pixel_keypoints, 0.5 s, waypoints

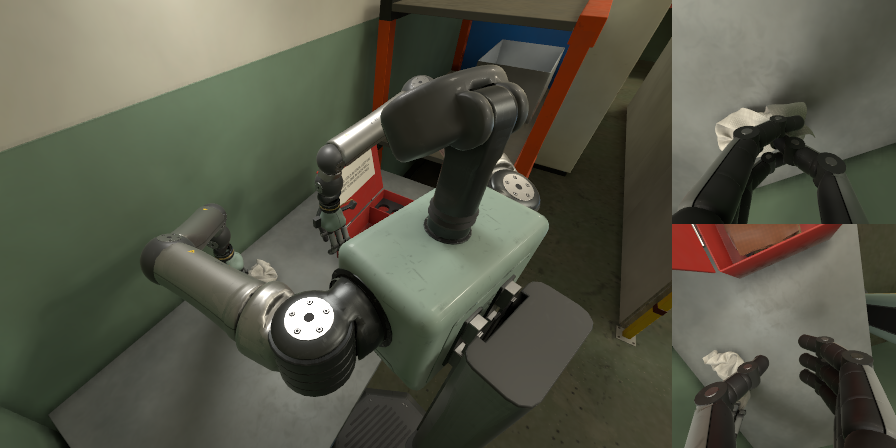R -16 58 1001, 1 73 69, 63 53 -57, 34, tips 0 -27 145, 23 25 147, 0 25 146, -23 25 146. L -344 203 1086, 3 72 69, -90 31 -29, 0, tips 0 -3 140, 23 12 140, 0 -15 150, -23 4 141. Base. Camera 1016, -1 -73 -69

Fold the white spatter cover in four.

R493484500488518503500534497t500499501i500500499m500500500r500501500 L393527462399564466405562463t500486490i500499500m500526489r500499500 B500500500
